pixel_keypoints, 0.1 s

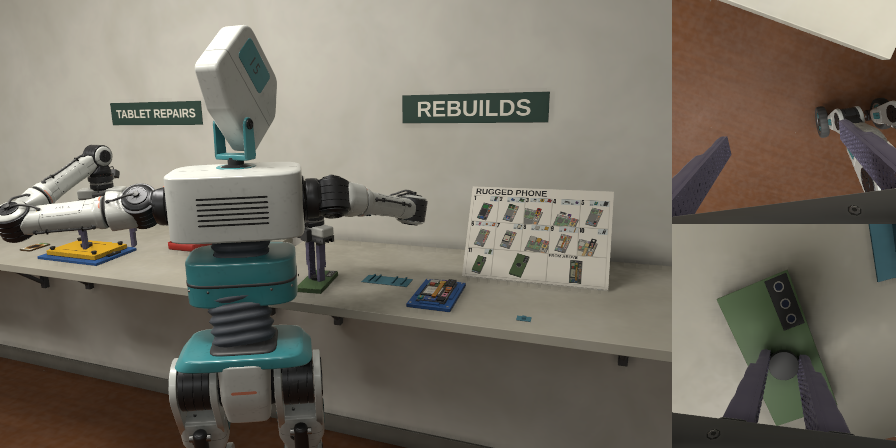R -61 162 1803, 4 97 24, 68 15 -72, 32. L -666 57 1690, 4 97 24, 100 -5 5, 128. Base. Camera 616, -4 -97 -24

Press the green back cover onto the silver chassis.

R478516499475569497484573501 B500500500
